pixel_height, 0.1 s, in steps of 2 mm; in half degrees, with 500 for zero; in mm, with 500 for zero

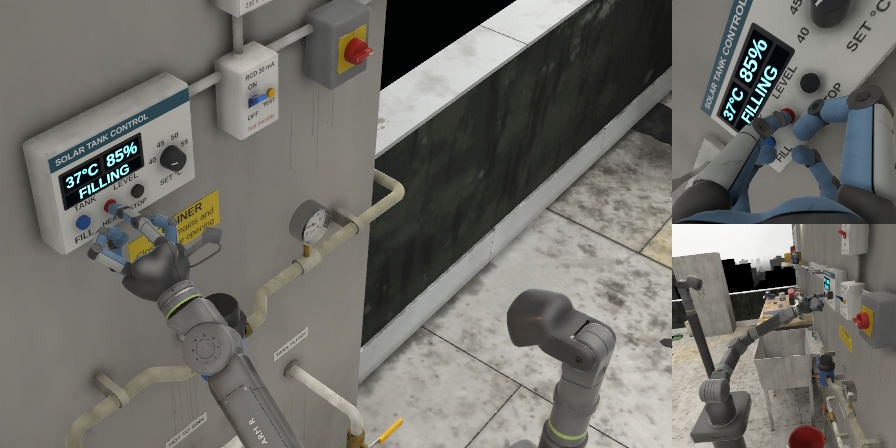R -288 931 1105, -61 -41 68, -47 88 10, 6, tips 0 1 147, 23 0 108, 0 23 108, -23 0 108. Camera 2304, 2 65 76, 100 -3 0

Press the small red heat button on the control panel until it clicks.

R114211687500500500502t500498501i500500500m500500500r500500501
